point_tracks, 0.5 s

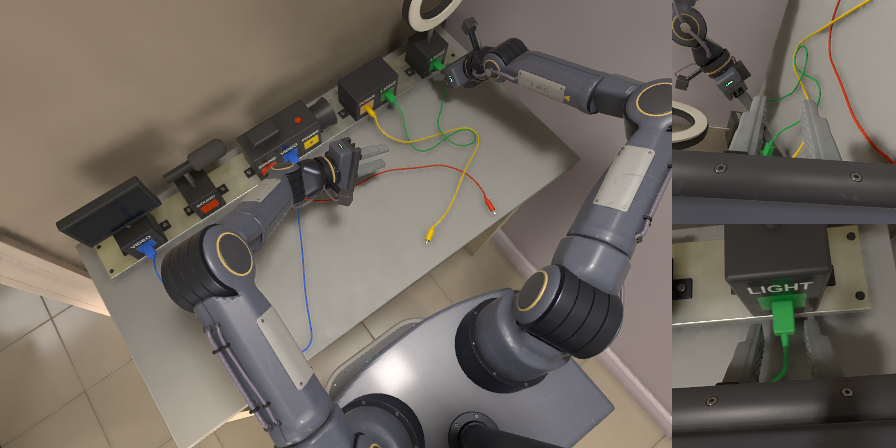R 269 -381 1098, -34 -22 91, 82 -55 17, 34. L 94 -143 930, 85 -31 43, -11 70 71, 29. Base. Camera 954, -4 -35 -94
0: (473.0, 65.1, 0.988)
1: (434.3, 75.8, 1.093)
2: (451.1, 65.1, 1.102)
10: (331.2, 170.0, 0.878)
11: (377.4, 164.8, 0.947)
12: (381.6, 145.9, 0.912)
base: (0.000, 0.000, 0.000)

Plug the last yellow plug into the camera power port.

0: (486.6, 68.4, 0.939)
1: (442.2, 83.7, 1.039)
2: (455.7, 70.5, 1.051)
10: (311.4, 206.4, 0.851)
11: (360.5, 198.2, 0.920)
12: (364.1, 180.1, 0.885)
